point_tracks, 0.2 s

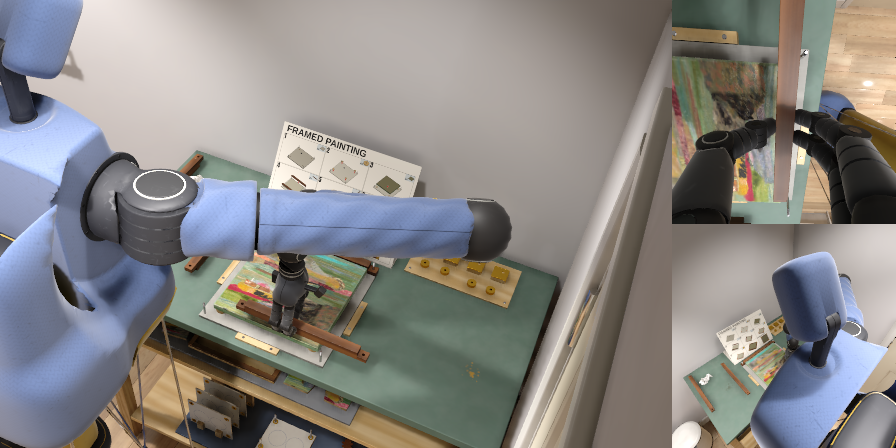R -111 237 1873, -5 72 70, -43 61 -66, 18, tips 0 -20 176, 15 21 178, -15 21 178. Base. Camera 1571, 5 -72 -70
0: (290.8, 287.1, 1.789)
1: (293.8, 313.7, 1.885)
2: (286.6, 324.4, 1.860)
3: (0.000, -0.020, 0.176)
4: (0.015, 0.021, 0.178)
5: (-0.015, 0.021, 0.178)
base: (0.000, 0.000, 0.000)

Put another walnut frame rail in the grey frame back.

0: (282.8, 285.5, 1.792)
1: (284.8, 314.2, 1.883)
2: (280.4, 320.7, 1.868)
3: (0.000, -0.005, 0.170)
4: (0.015, 0.008, 0.173)
5: (-0.015, 0.007, 0.173)
